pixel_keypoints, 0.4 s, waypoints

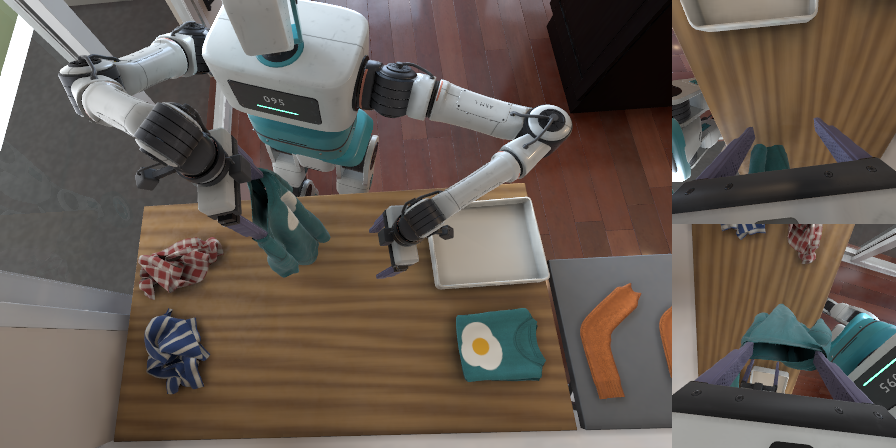R -149 -39 687, 21 27 94, -14 -94 30, 112. L 109 73 934, -24 32 92, 12 95 -30, 110. Base. Camera 1899, -7 -30 -95

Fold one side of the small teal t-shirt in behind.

R390432498424520497419419500 L559521499545578498537505499 B500500500
